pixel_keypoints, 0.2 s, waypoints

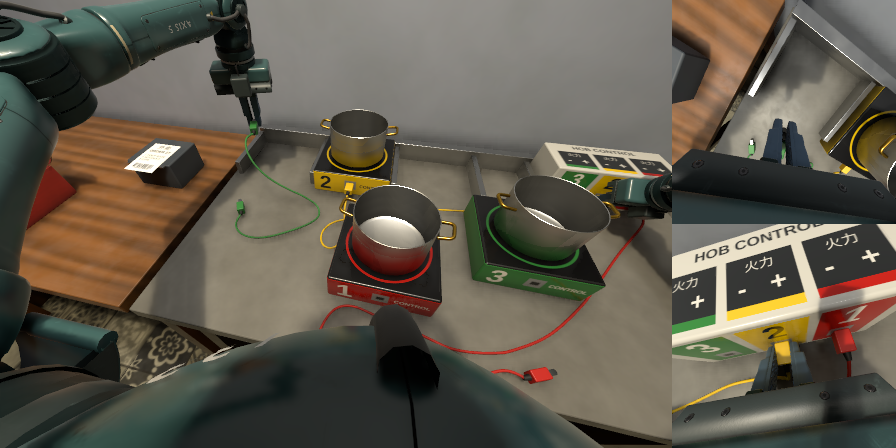R 621 -52 584, 14 4 99, 98 16 -14, 18. L -192 -244 591, -2 58 82, 99 -10 9, 7. Base. Head 11 49. Camera 440, 0 -66 -75

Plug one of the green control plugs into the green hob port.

R823453498751462500778467496 L397268483418351485409352486 B500500500
